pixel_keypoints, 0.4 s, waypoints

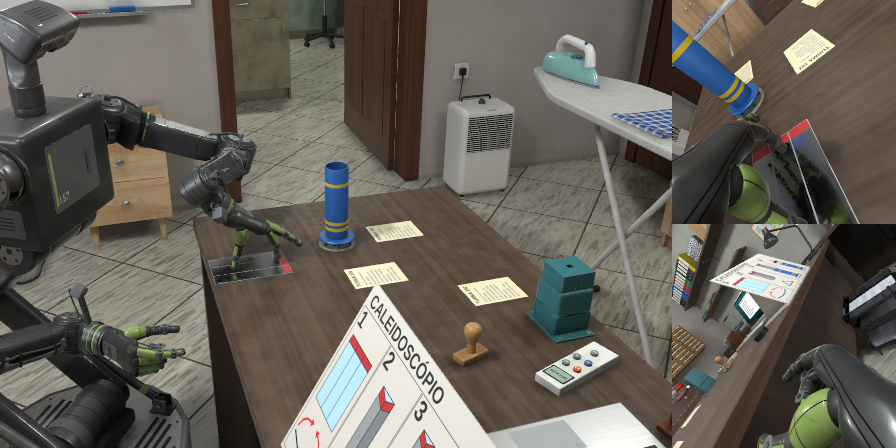R -310 226 1404, 95 -9 30, 31 42 -86, 43, tips 15 7 125, 15 86 126, 6 43 74, -10 40 66, -21 39 60. L -178 83 1615, 2 89 45, -93 18 -32, 96, tips 11 -1 124, 21 -93 125, 5 -153 102, -18 -145 98, -39 -123 85. Base. Camera 796, 0 -90 -44

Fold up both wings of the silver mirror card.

R276686500338658502342688498t500500500i500500500m500500499l500500500 L414506459393588461442573460t504499500i500501500m500501501r500500501l500500500 B500500500
